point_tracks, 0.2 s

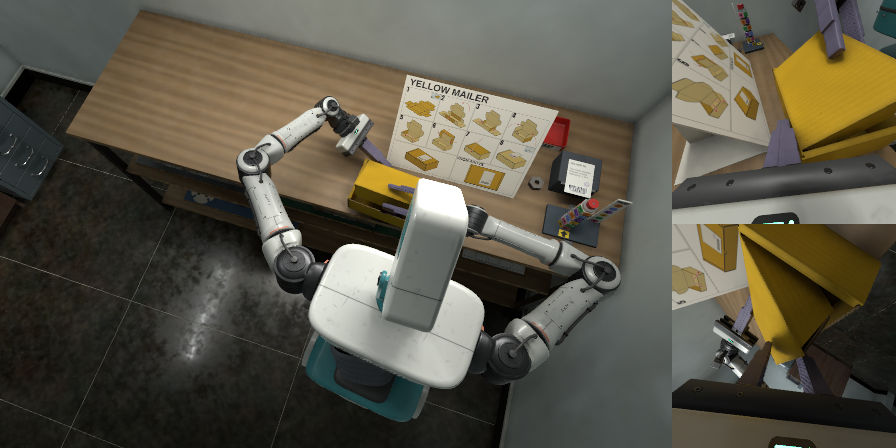R 158 -80 1194, -69 -27 67, -25 96 13, 46. L 159 -188 1315, 72 59 37, -53 81 -26, 0. Base. Camera 2035, -4 -33 -94
0: (424.5, 205.5, 1.114)
1: (392.7, 184.3, 1.190)
2: (386.6, 206.4, 1.198)
10: (358.6, 139.0, 1.270)
11: (383.4, 166.5, 1.313)
12: (386.5, 161.6, 1.318)
base: (0.000, 0.000, 0.000)

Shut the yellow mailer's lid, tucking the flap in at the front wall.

0: (420.5, 210.6, 1.123)
1: (392.6, 186.2, 1.200)
2: (384.9, 207.3, 1.212)
10: (358.8, 139.7, 1.272)
11: (383.3, 167.4, 1.314)
12: (386.5, 162.5, 1.319)
